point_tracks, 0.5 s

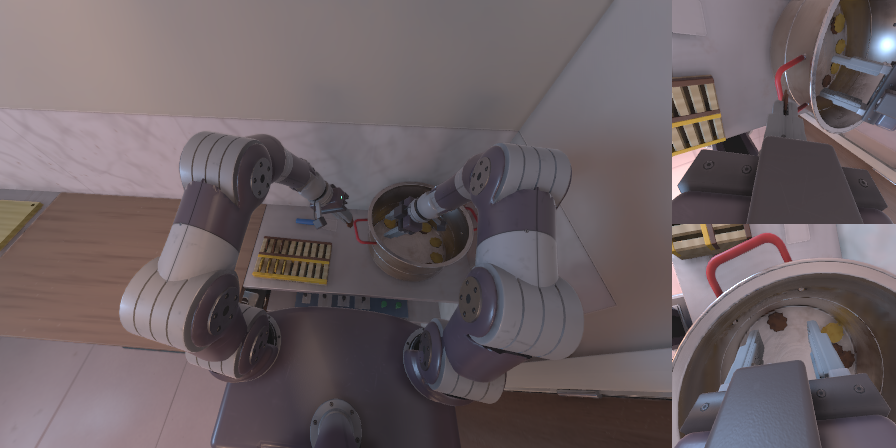R 176 7 779, -42 32 85, 15 -90 41, 55. L 33 -20 732, 54 44 72, 82 -9 -56, 4. Base. Camera 1615, 0 -55 -83
0: (415.0, 211.9, 0.677)
1: (388.3, 235.6, 0.763)
2: (389.7, 215.0, 0.794)
10: (323.2, 196.2, 0.646)
11: (349.0, 216.0, 0.726)
12: (342.4, 216.9, 0.739)
base: (0.000, 0.000, 0.000)

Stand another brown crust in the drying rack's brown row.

0: (398.3, 217.7, 0.738)
1: (387.2, 244.9, 0.822)
2: (385.5, 226.0, 0.860)
10: (287.9, 208.6, 0.686)
11: (305.6, 229.5, 0.782)
12: (299.8, 229.4, 0.787)
